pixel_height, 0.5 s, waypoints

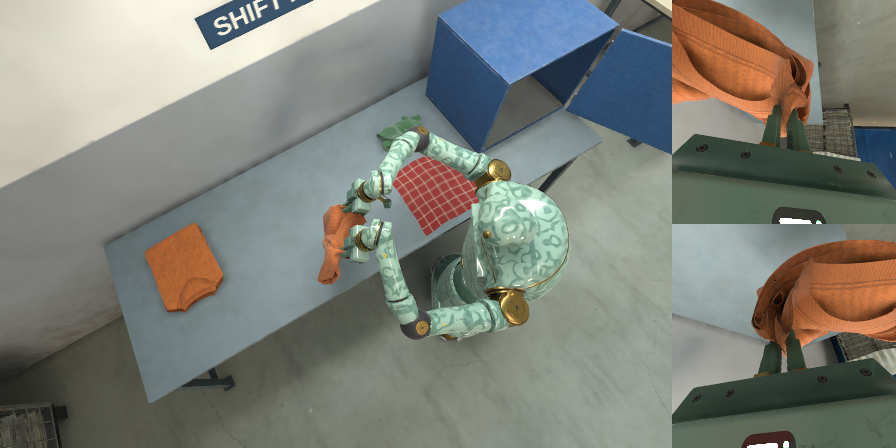R -94 1170 552, -58 81 0, -1 -1 -100, 9. L -103 1165 385, -57 82 2, -1 1 -100, 9. Base. Camera 1547, -10 92 39, 99 11 0

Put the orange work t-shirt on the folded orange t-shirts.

R345207377500500500497 L343251382500500500496 B513523488
